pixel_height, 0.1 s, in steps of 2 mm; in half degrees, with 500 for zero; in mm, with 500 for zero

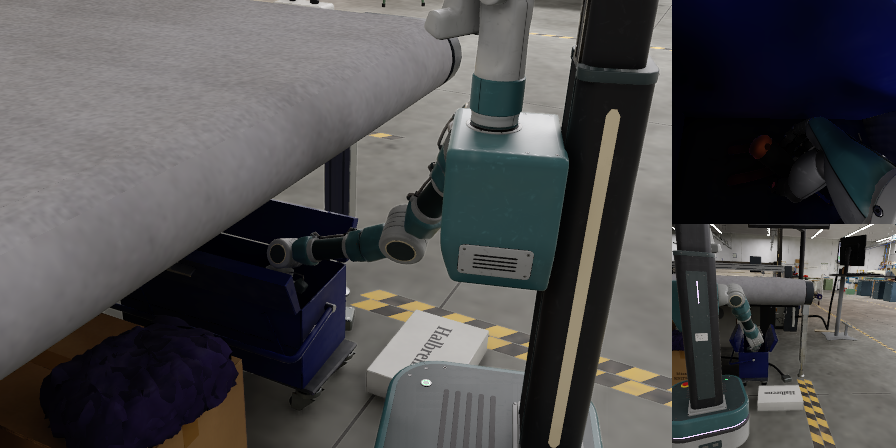R -152 1047 1461, 20 97 10, -87 22 -45, 44, tips 15 17 124, 21 76 125, 4 76 125, -13 76 121, -28 78 109. Camera 1170, 0 45 89, 100 -1 0

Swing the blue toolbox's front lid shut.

R267332071499499500514t500492500i500508500m500508500r500509500l501507500
